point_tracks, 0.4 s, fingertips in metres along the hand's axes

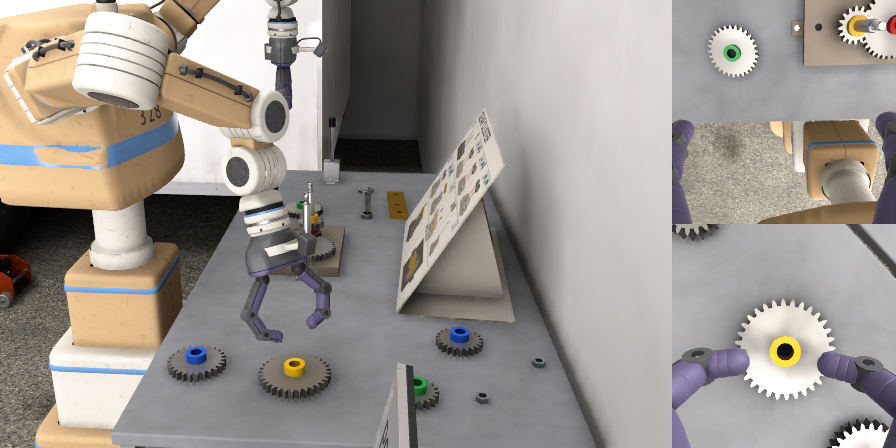R -54 153 970, 24 97 7, -77 23 -60, 43, tips 0 -30 130, 0 29 130. L -106 -232 1449, -1 93 36, -5 36 -93, 126, tips 0 75 146, 0 -74 147. Base. Camera 562, 1 -93 -36
0: (274.2, 250.1, 0.962)
1: (313.8, 327.5, 0.989)
2: (276.7, 342.6, 0.951)
3 thumb: (0.000, -0.030, 0.130)
4 index: (0.000, 0.029, 0.130)
10: (282.2, 49.6, 1.406)
11: (278.7, 117.5, 1.381)
12: (287.5, 102.3, 1.517)
13 thumb: (0.000, 0.075, 0.146)
14 index: (0.000, -0.074, 0.147)
base: (0.000, 0.000, 0.000)

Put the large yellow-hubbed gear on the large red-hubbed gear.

0: (274.8, 272.6, 0.972)
1: (313.7, 348.8, 0.999)
2: (276.9, 364.3, 0.962)
3 thumb: (0.000, -0.031, 0.131)
10: (282.3, 49.7, 1.406)
11: (278.8, 117.6, 1.381)
12: (287.6, 102.5, 1.517)
